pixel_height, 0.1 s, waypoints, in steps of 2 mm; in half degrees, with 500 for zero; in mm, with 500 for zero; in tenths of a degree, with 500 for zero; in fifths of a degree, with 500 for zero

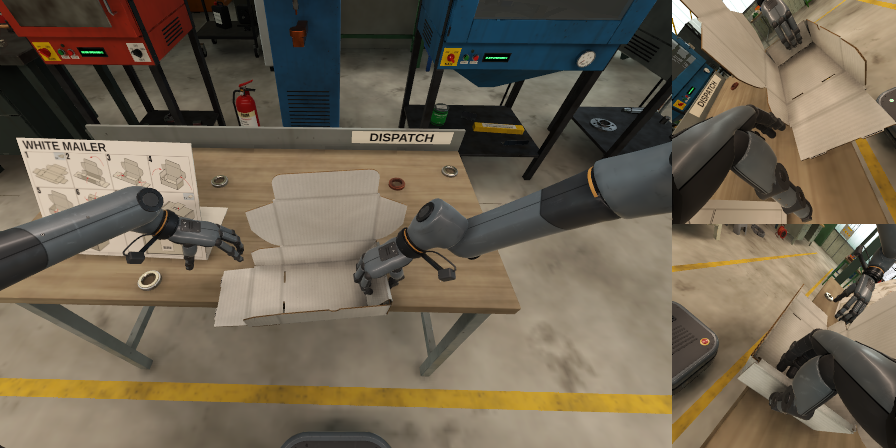R 101 616 330, 6 100 2, -99 7 -9, 31, tips 17 24 123, 26 71 124, 6 72 124, -14 67 121. L -300 613 399, 0 100 -1, -96 0 -30, 96, tips 17 13 122, 29 -106 123, 6 -107 124, -18 -107 121. Base. Head 0 50. Camera 1465, 0 77 64, 100 0 0

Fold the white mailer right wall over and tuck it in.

R379286422501500495498t500501500i500499500m500500500r500499500 L214259426t500500500i500500500m500500501r500501500 B500500500 E503500
